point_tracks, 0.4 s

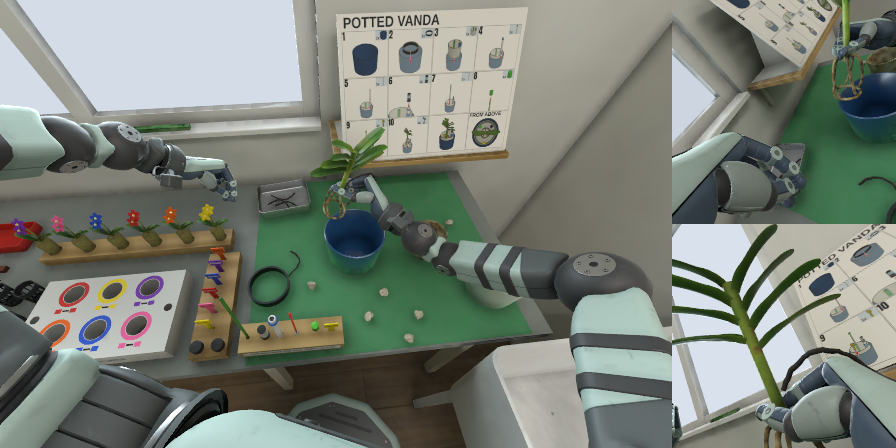R 1 -77 579, -100 -5 6, 7 -96 28, 0, tips 22 35 104, 14 40 105, 5 38 53, -9 37 47. L -226 -55 567, 23 71 67, -50 68 -54, 0, tips 13 -44 103, 22 -41 103, 4 -37 101, -8 -34 51. Base. Head 15 51. Camera 1445, 0 -62 -78
0: (391.6, 189.9, 0.572)
1: (335.0, 191.7, 0.576)
2: (335.7, 183.2, 0.582)
3: (0.022, 0.035, 0.104)
4: (0.014, 0.040, 0.105)
5: (0.005, 0.038, 0.053)
6: (-0.009, 0.037, 0.047)
10: (194.5, 145.6, 0.487)
11: (224.2, 199.7, 0.561)
12: (231.0, 193.8, 0.572)
13: (0.013, -0.044, 0.103)
14: (0.022, -0.041, 0.103)
15: (0.004, -0.037, 0.101)
16: (-0.008, -0.034, 0.051)
base: (0.000, 0.000, 0.000)
head: (0.255, 0.895)

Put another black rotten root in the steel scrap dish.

0: (391.2, 189.8, 0.571)
1: (334.6, 191.7, 0.576)
2: (335.2, 183.1, 0.581)
3: (0.019, 0.044, 0.102)
4: (0.016, 0.030, 0.100)
6: (-0.008, 0.036, 0.047)
10: (194.0, 145.5, 0.487)
11: (223.7, 199.8, 0.561)
12: (230.5, 193.9, 0.572)
13: (0.007, -0.039, 0.104)
14: (0.024, -0.040, 0.102)
15: (0.003, -0.039, 0.103)
